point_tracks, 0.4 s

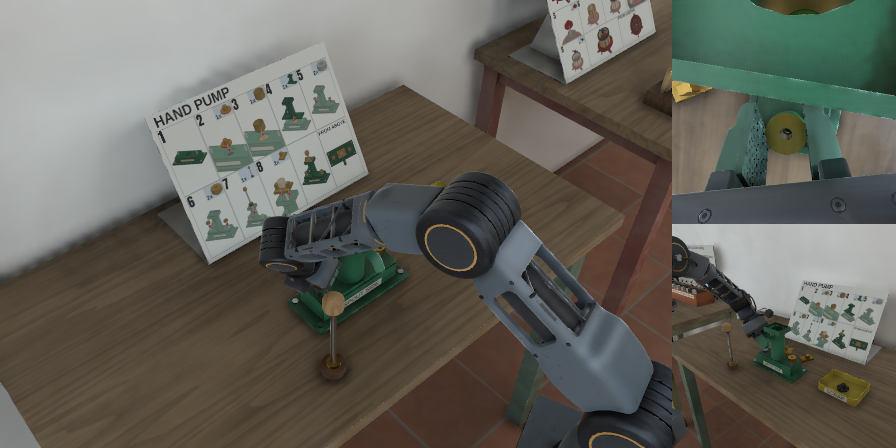R -27 86 1246, 27 30 92, 86 36 -37, 28. Camera 1009, 0 -73 -69
0: (297.3, 255.0, 1.136)
1: (307.6, 267.3, 1.255)
2: (331.2, 278.0, 1.237)

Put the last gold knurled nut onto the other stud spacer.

0: (298.0, 257.8, 1.140)
1: (315.1, 272.9, 1.253)
2: (324.8, 277.3, 1.246)
